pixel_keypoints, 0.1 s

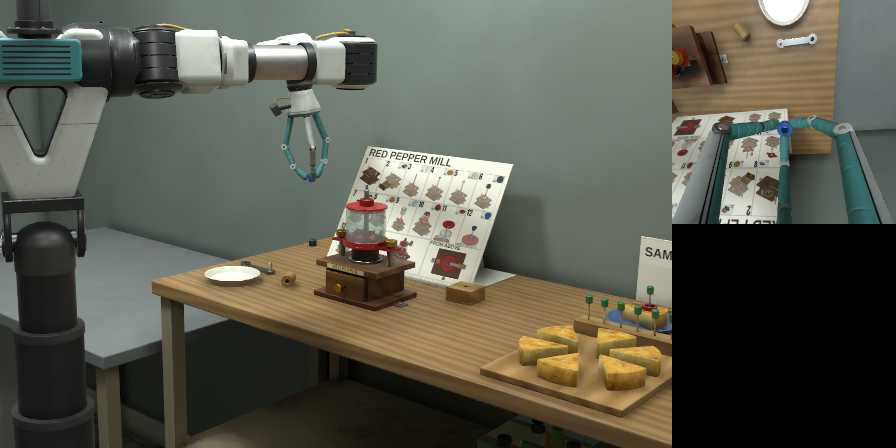R -57 -117 2170, 13 96 24, -21 -21 96, 18, tips 0 -14 199, 14 8 199, -13 9 199. Base. Camera 566, 1 -98 -21

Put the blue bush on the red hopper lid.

R457335474467412479463409472t500508497i486492495m512494496 B500500500
